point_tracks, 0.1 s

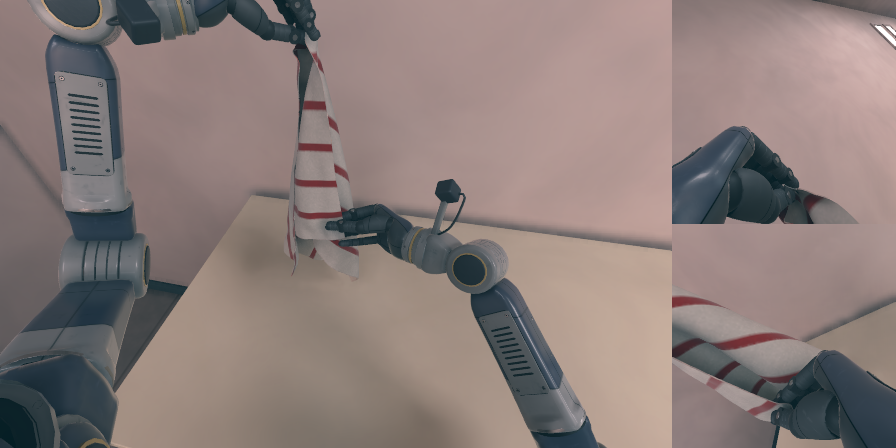R -3 -1 544, -99 5 13, 9 -48 87, 0, tips 14 42 125, 21 52 126, 4 51 126, -12 47 122, -28 49 109. L -36 -246 397, 70 21 68, -54 78 32, 0, tips 12 -40 124, 22 -48 125, 1 -50 126, -13 -47 121, -28 -49 109. Base. Head 12 42. Camera 1475, 0 -74 -67
0: (403.2, 218.8, 0.528)
1: (332.8, 225.3, 0.535)
2: (333.9, 219.8, 0.552)
3: (0.014, 0.042, 0.125)
4: (0.021, 0.052, 0.126)
5: (0.004, 0.051, 0.126)
6: (-0.012, 0.047, 0.122)
7: (-0.028, 0.049, 0.109)
10: (217.1, -44.6, 0.315)
11: (303.0, 38.0, 0.400)
12: (311.1, 22.8, 0.394)
13: (0.012, -0.040, 0.124)
14: (0.022, -0.048, 0.125)
15: (0.001, -0.050, 0.126)
16: (-0.013, -0.047, 0.121)
17: (-0.028, -0.049, 0.109)
base: (0.000, 0.000, 0.000)
head: (0.211, 0.731)

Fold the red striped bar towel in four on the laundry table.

3: (0.021, 0.084, 0.100)
4: (0.018, 0.026, 0.113)
5: (0.005, 0.038, 0.119)
10: (217.0, -44.7, 0.315)
11: (303.0, 37.9, 0.400)
12: (311.1, 22.7, 0.394)
13: (0.021, -0.079, 0.101)
14: (0.018, -0.026, 0.113)
15: (0.006, -0.037, 0.118)
17: (-0.027, -0.049, 0.109)
